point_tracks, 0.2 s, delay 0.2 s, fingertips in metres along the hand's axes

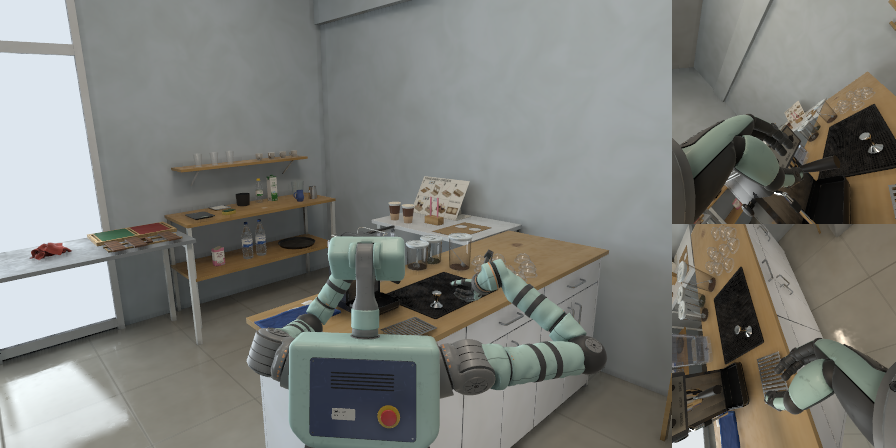R 381 203 1452, -67 0 74, 51 73 46, 24, tips 13 21 104, 20 58 105, 5 58 105. L 159 130 1590, 31 67 68, -23 75 -63, 27, tips 13 -20 104, 20 -59 105, 6 -59 106. Base. Camera 784, -3 -97 -24
0: (490.2, 291.2, 1.363)
1: (452.5, 282.4, 1.441)
2: (457.9, 291.6, 1.462)
3 thumb: (0.013, 0.021, 0.104)
4 index: (0.020, 0.058, 0.105)
5 middle: (0.005, 0.058, 0.105)
10: (371.9, 238.2, 1.509)
11: (379.6, 265.7, 1.576)
12: (381.8, 255.1, 1.605)
13 thumb: (0.013, -0.020, 0.104)
14 index: (0.020, -0.059, 0.105)
15 middle: (0.006, -0.059, 0.106)
base: (0.000, 0.000, 0.000)

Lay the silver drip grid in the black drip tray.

0: (474.4, 300.0, 1.414)
1: (439.9, 290.8, 1.498)
2: (444.3, 301.9, 1.512)
3 thumb: (0.013, 0.020, 0.104)
4 index: (0.020, 0.058, 0.106)
10: (393.6, 251.8, 1.494)
11: (402.9, 279.0, 1.557)
12: (407.1, 268.0, 1.582)
14 index: (0.020, -0.058, 0.105)
15 middle: (0.006, -0.059, 0.105)
